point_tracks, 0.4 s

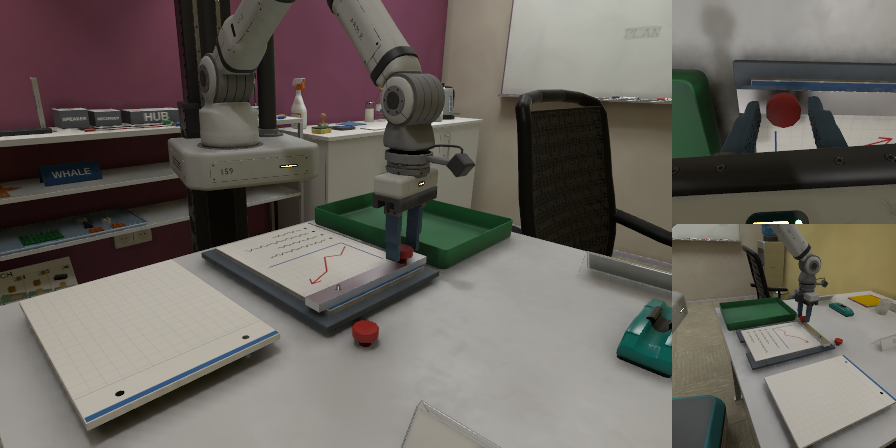R 105 37 689, -1 95 32, -64 24 -73, 46. Base. Camera 318, 1 -95 -32
0: (406.7, 171.2, 0.651)
1: (412.7, 240.9, 0.713)
2: (390.4, 252.5, 0.665)
base: (0.000, 0.000, 0.000)

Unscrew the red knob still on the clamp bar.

0: (406.5, 174.6, 0.652)
1: (412.5, 243.8, 0.715)
2: (390.2, 255.7, 0.666)
